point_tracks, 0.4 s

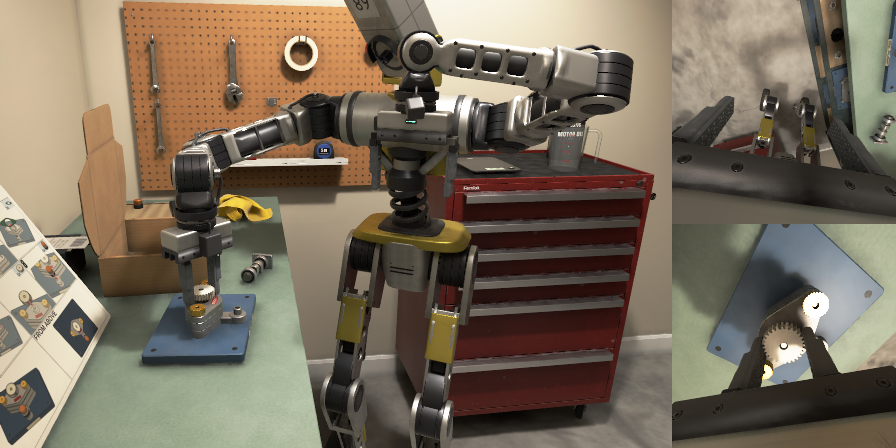R -233 117 913, -1 95 30, 64 -23 74, 42. L 124 -63 865, -1 95 31, -93 -13 35, 110. Base. Camera 472, 1 -95 -31
0: (195.8, 224.6, 0.877)
1: (185.4, 296.6, 0.890)
2: (215.1, 285.0, 0.936)
10: (414.5, 110.2, 0.828)
11: (372.6, 180.7, 0.889)
12: (450.0, 188.6, 0.842)
base: (0.000, 0.000, 0.000)

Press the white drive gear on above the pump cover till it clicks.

0: (195.6, 222.4, 0.875)
1: (182.7, 295.3, 0.885)
2: (216.9, 281.8, 0.939)
10: (414.5, 109.9, 0.829)
11: (372.6, 180.4, 0.889)
12: (450.0, 188.3, 0.843)
